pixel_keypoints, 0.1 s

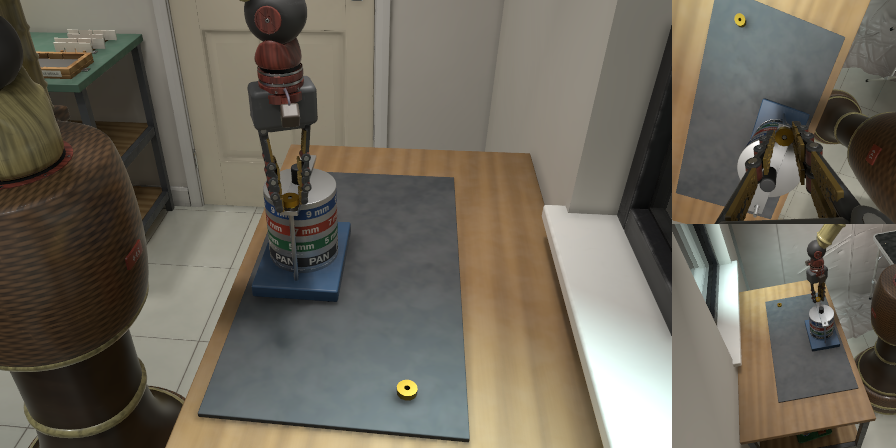R -72 -49 946, 2 83 56, -97 16 -19, 27. Base. Camera 709, -3 -82 -57

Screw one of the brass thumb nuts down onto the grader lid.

R448348499460454493447451508
